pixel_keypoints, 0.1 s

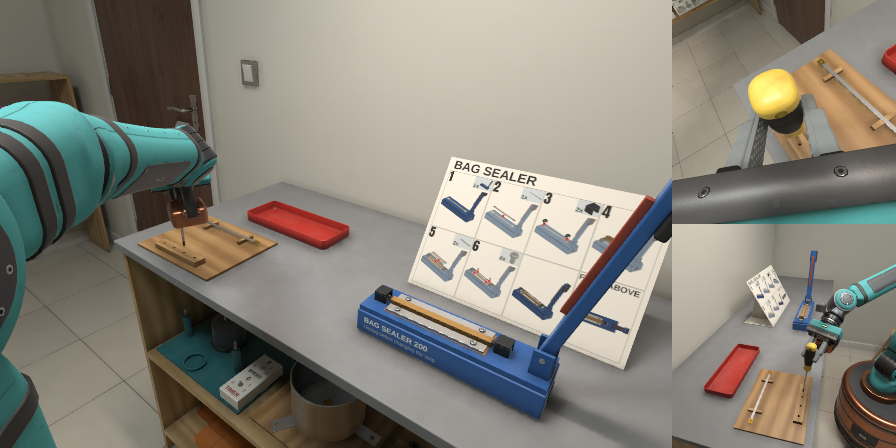R -351 -81 911, -42 16 89, 88 -19 44, 33. Base. Camera 518, 2 -91 -42

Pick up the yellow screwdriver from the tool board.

R345425503330449505351444500
